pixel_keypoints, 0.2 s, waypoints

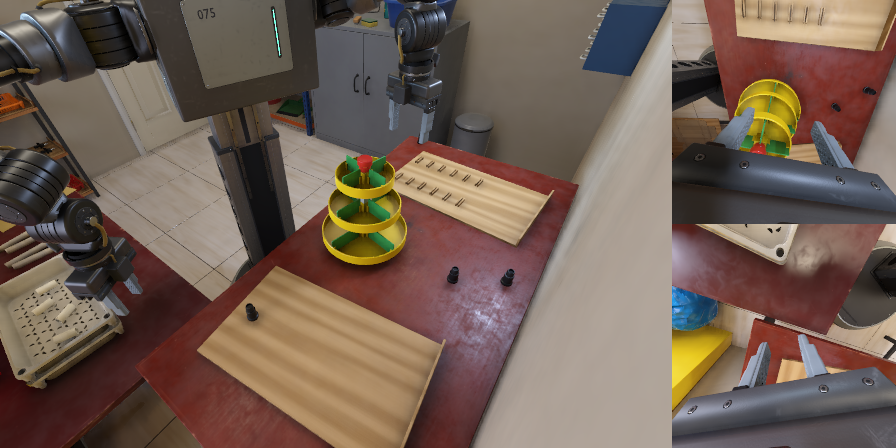R -411 148 664, 5 74 67, 11 -68 73, 40. L 167 -216 775, 4 74 67, 64 50 -58, 80. Base. Camera 679, -5 -73 -68

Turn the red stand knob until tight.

R261550500284630500301592500 L591272509601362509568341508 B500500500
